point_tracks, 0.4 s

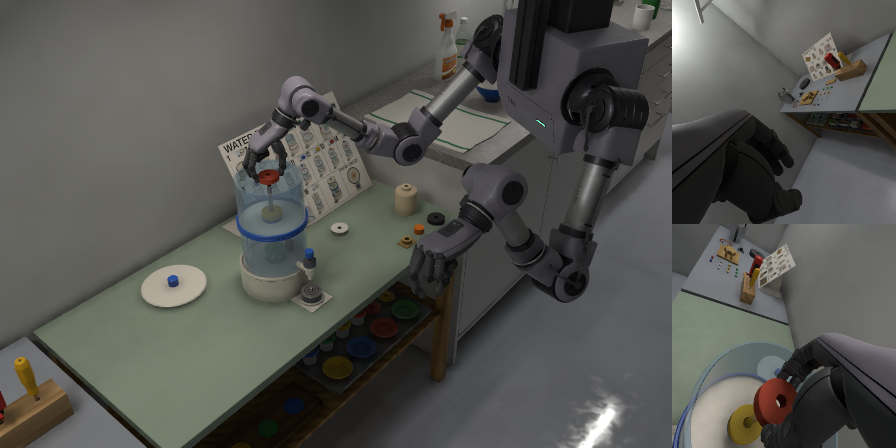R -174 -130 1758, 6 83 55, -95 22 -23, 48, tips 15 16 124, 23 79 126, 5 78 125, -12 43 56, -28 40 51. L 170 117 1241, -13 96 27, 92 1 40, 24, tips 15 -27 124, 22 -67 126, 5 -66 125, -11 -40 66, -27 -38 59. Base. Camera 1245, -3 -82 -57
0: (261.8, 130.7, 1.692)
1: (280.2, 170.1, 1.766)
2: (254.7, 175.6, 1.751)
3: (0.015, 0.016, 0.124)
4: (0.023, 0.079, 0.126)
5: (0.005, 0.078, 0.125)
6: (-0.012, 0.043, 0.056)
7: (-0.028, 0.040, 0.051)
10: (439.3, 224.2, 1.209)
11: (438.7, 286.7, 1.250)
12: (417.7, 287.4, 1.232)
13: (0.015, -0.027, 0.124)
14: (0.022, -0.067, 0.126)
15: (0.005, -0.066, 0.125)
16: (-0.011, -0.040, 0.066)
17: (-0.027, -0.038, 0.059)
base: (0.000, 0.000, 0.000)

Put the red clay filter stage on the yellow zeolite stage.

0: (262.2, 133.1, 1.697)
1: (277.6, 173.0, 1.769)
2: (257.8, 177.1, 1.757)
3: (0.017, 0.037, 0.120)
4: (0.022, 0.068, 0.124)
5: (0.005, 0.067, 0.122)
6: (-0.012, 0.042, 0.056)
7: (-0.027, 0.040, 0.051)
10: (439.3, 224.2, 1.209)
11: (438.7, 286.7, 1.250)
12: (417.6, 287.4, 1.232)
16: (-0.011, -0.041, 0.066)
